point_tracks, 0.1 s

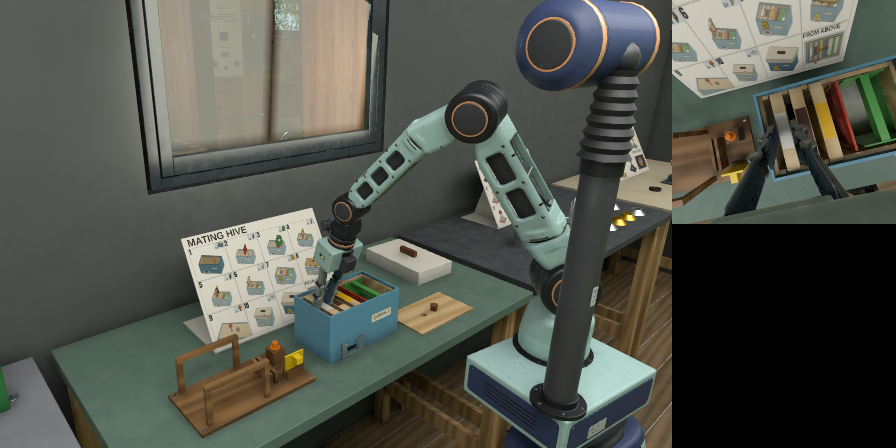R -30 184 1300, -23 79 56, 76 -22 61, 24. Base. Camera 760, 1 -94 -34
0: (333.9, 260.7, 1.232)
1: (316.0, 299.8, 1.286)
2: (329.6, 294.4, 1.313)
base: (0.000, 0.000, 0.000)

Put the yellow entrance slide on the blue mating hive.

0: (334.7, 255.2, 1.215)
1: (314.8, 295.7, 1.266)
2: (332.0, 289.1, 1.300)
